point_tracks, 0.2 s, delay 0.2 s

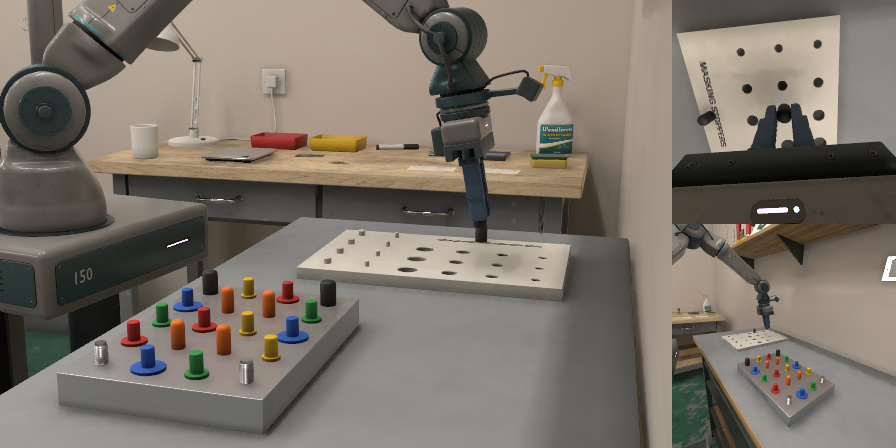R 187 -19 1127, 18 97 16, -30 21 -93, 16. Camera 315, 0 -98 -22
0: (464.9, 116.8, 1.108)
1: (480.9, 205.6, 1.144)
2: (476.8, 211.0, 1.110)

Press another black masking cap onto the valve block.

0: (429.2, 124.2, 1.018)
1: (446.3, 221.8, 1.047)
2: (443.2, 225.3, 1.028)
